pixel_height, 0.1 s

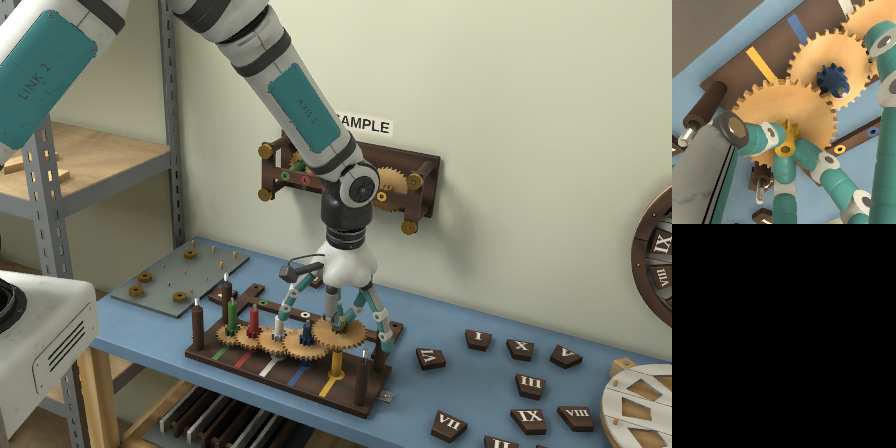R 42 559 822, 2 100 6, 38 -7 92, 9, tips 0 -12 145, 89 -29 145, 8 11 146, -7 11 145, -89 -29 145. Base. Camera 688, 3 43 90, 100 -6 0

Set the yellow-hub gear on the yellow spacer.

R340318129500500500491t500509495i500500500m488490490r512493492l500500500 B500500500
